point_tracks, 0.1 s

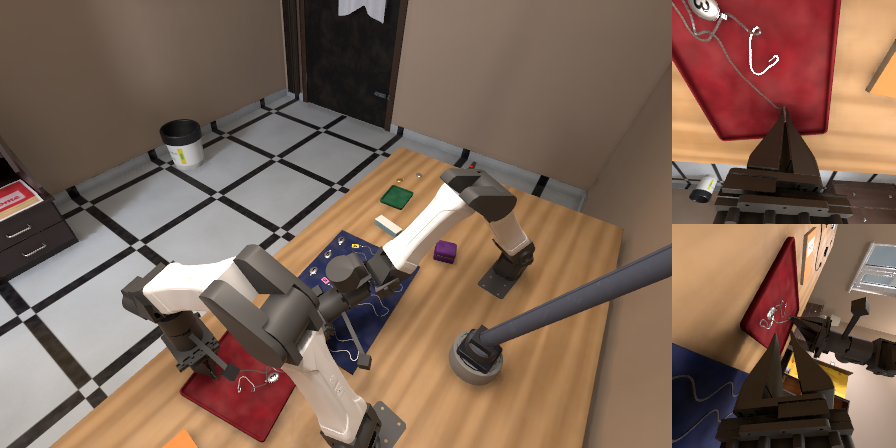R -81 264 716, -84 55 -3, -19 -34 -92, 17. L -248 303 714, 3 73 69, -70 50 -50, 0. Camera 737, 2 -73 -68
0: (344.5, 320.6, 0.720)
1: (297.4, 353.6, 0.733)
2: (292.0, 353.5, 0.699)
10: (193.9, 343.8, 0.632)
11: (207.3, 376.8, 0.709)
12: (216.1, 369.6, 0.719)

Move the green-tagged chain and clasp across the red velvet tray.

0: (344.4, 320.6, 0.720)
1: (297.4, 353.6, 0.733)
2: (292.0, 353.5, 0.699)
10: (194.8, 344.6, 0.632)
11: (208.3, 377.4, 0.709)
12: (217.0, 370.3, 0.719)
